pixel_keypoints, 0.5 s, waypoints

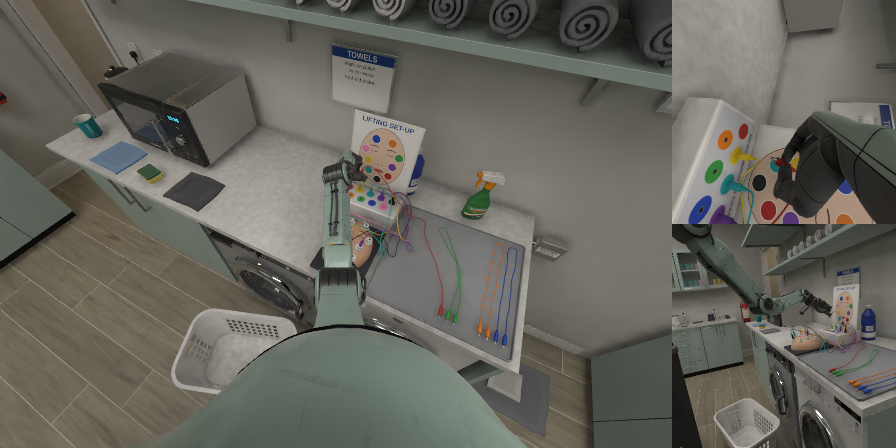R 98 -189 1029, 69 10 71, -44 -72 53, 0, tips 21 45 128, 25 67 131, 8 54 76, -13 51 68. Base. Camera 871, 0 -61 -80

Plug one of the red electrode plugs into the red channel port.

R497417561521430549518423554t505519490i505480486m500500500r500500500 B500500500
